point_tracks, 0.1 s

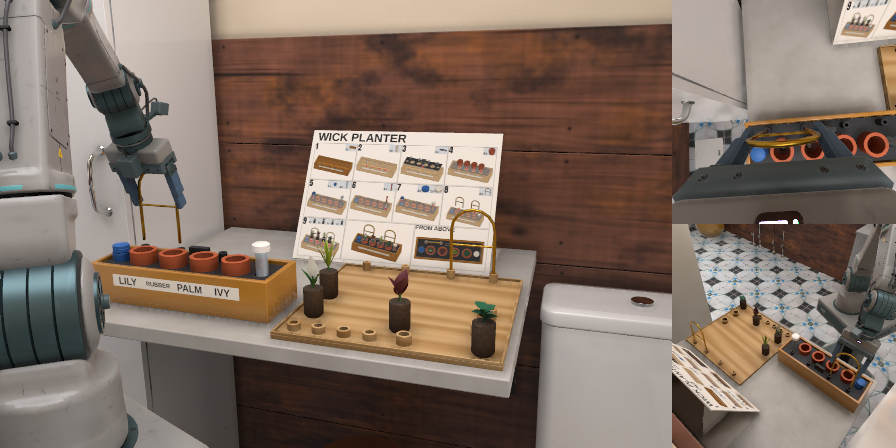R -331 -46 1186, 16 79 59, 94 6 -34, 85. Camera 427, -2 -97 -25
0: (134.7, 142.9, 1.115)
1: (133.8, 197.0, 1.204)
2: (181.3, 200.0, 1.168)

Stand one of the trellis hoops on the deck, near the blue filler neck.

0: (135.4, 145.8, 1.116)
1: (136.7, 199.9, 1.204)
2: (179.6, 202.6, 1.171)
